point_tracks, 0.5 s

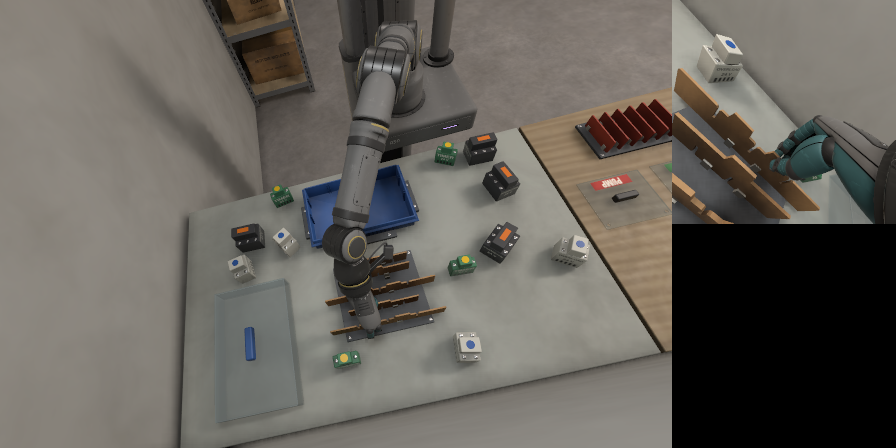R 79 208 689, 17 46 87, 18 85 -49, 0, tips 13 33 105, 17 45 105, 3 45 106. Base. Camera 773, -17 -46 -87
0: (367.4, 307.5, 0.585)
1: (370.9, 316.0, 0.694)
2: (373.1, 325.5, 0.684)
3: (0.013, 0.033, 0.105)
4: (0.017, 0.045, 0.105)
5: (0.003, 0.045, 0.106)
base: (0.000, 0.000, 0.000)

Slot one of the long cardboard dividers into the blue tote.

0: (362.7, 291.1, 0.535)
1: (367.2, 303.1, 0.645)
2: (369.6, 313.0, 0.635)
3: (0.014, 0.041, 0.102)
4: (0.017, 0.041, 0.103)
5: (0.003, 0.041, 0.104)
